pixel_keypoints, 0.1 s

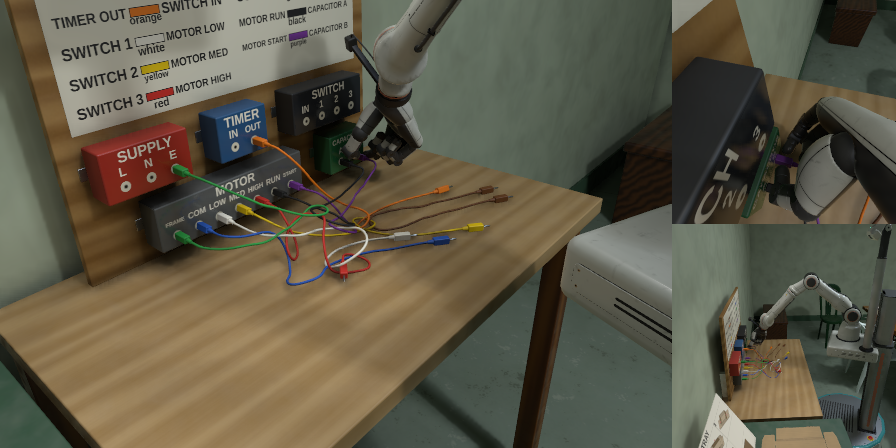R 47 -134 1185, -53 68 51, 66 -6 75, 9, tips 23 45 154, 25 88 157, 9 63 92, -15 60 82, -32 58 74. Base. Camera 497, -4 -88 -48

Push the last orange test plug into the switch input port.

R556333496518399494528400498t500500500i500501499m499498510r500497509l501499504 B500500500
